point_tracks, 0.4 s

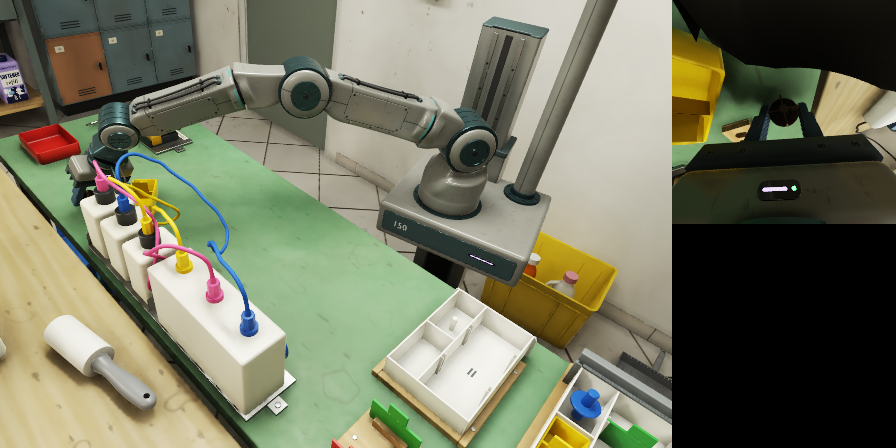R -535 -57 993, -58 57 59, -61 18 -77, 40. Camera 1502, 9 -78 -62
0: (103.1, 161.1, 0.922)
1: (101.7, 194.9, 1.016)
2: (73.0, 198.8, 0.970)

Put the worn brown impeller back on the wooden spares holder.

0: (104.2, 144.9, 0.921)
1: (104.3, 186.4, 1.007)
2: (75.8, 185.7, 0.967)
